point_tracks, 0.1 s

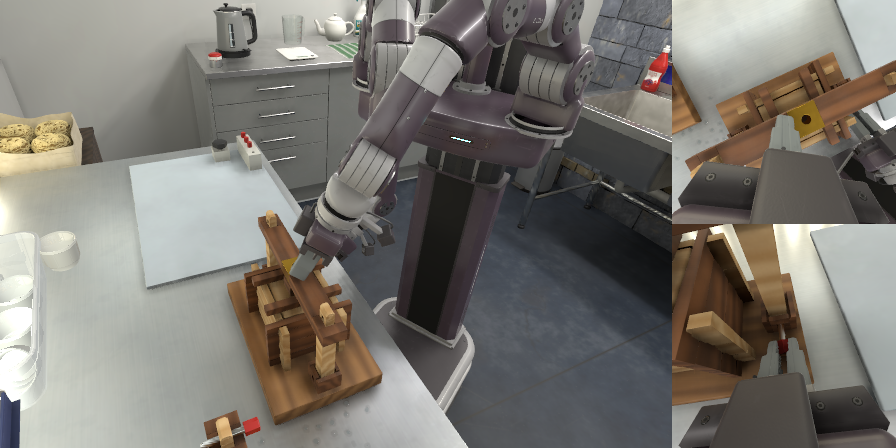R -75 92 939, -75 66 9, -41 -56 72, 13. L -59 77 706, -45 68 57, 17 -56 81, 0. Base. Camera 673, 4 -81 -58
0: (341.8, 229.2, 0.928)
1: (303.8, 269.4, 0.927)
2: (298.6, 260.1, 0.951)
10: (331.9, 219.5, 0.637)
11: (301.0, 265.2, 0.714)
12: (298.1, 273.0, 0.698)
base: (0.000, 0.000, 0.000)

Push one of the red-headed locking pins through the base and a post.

0: (332.6, 232.1, 0.921)
1: (293.0, 270.5, 0.925)
2: (290.0, 264.7, 0.940)
10: (331.2, 223.7, 0.642)
11: (301.3, 268.5, 0.720)
12: (298.4, 276.4, 0.704)
